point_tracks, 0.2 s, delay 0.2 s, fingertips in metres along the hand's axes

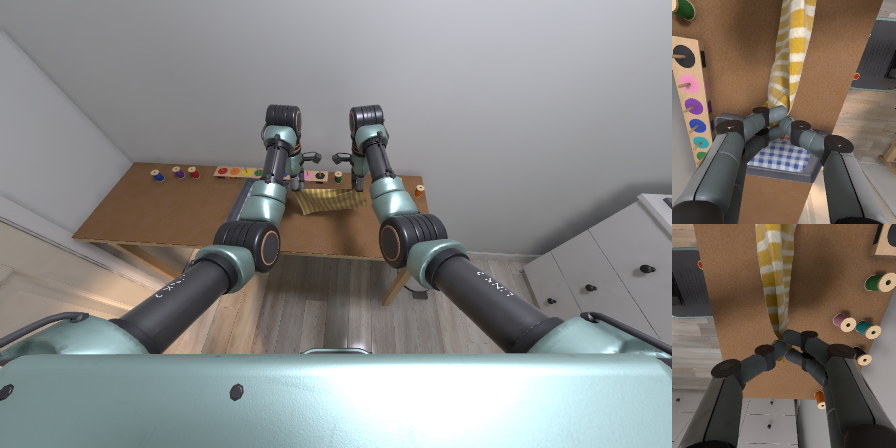R 72 -121 743, -1 56 83, -3 -83 56, 0, tips 0 -5 142, 12 7 145, -12 8 145. L -124 -121 739, 0 55 83, 2 83 -55, 0, tips 0 3 142, 12 -5 145, -12 -5 145. Base. Head 0 56. Camera 712, 0 -56 -83
0: (360.2, 157.6, 0.643)
1: (356.8, 188.8, 0.737)
2: (356.4, 184.3, 0.748)
3 thumb: (0.000, -0.005, 0.142)
4 index: (0.012, 0.007, 0.145)
5 middle: (-0.012, 0.008, 0.145)
10: (291.4, 157.4, 0.639)
11: (297.2, 188.7, 0.734)
12: (297.6, 184.2, 0.745)
13 thumb: (0.000, 0.003, 0.142)
14 index: (0.012, -0.005, 0.145)
15 middle: (-0.012, -0.005, 0.145)
base: (0.000, 0.000, 0.000)
head: (-0.001, 0.979)

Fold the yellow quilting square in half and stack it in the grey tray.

0: (360.9, 150.8, 0.625)
1: (357.4, 183.7, 0.719)
2: (356.9, 179.2, 0.730)
3 thumb: (0.000, 0.010, 0.134)
4 index: (0.012, -0.008, 0.138)
5 middle: (-0.012, -0.006, 0.139)
10: (290.2, 151.4, 0.623)
11: (296.3, 184.3, 0.717)
12: (296.8, 179.7, 0.728)
13 thumb: (0.000, -0.013, 0.132)
14 index: (0.012, 0.009, 0.138)
15 middle: (-0.012, 0.009, 0.138)
